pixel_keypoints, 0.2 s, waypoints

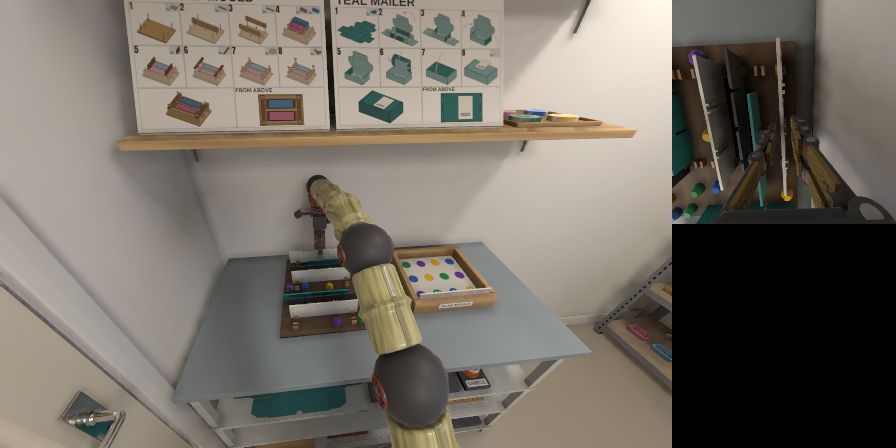R -66 99 972, -1 83 55, -11 -55 83, 23. Base. Camera 706, 0 -83 -56

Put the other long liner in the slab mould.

R483499500484537510483532491 B500500500
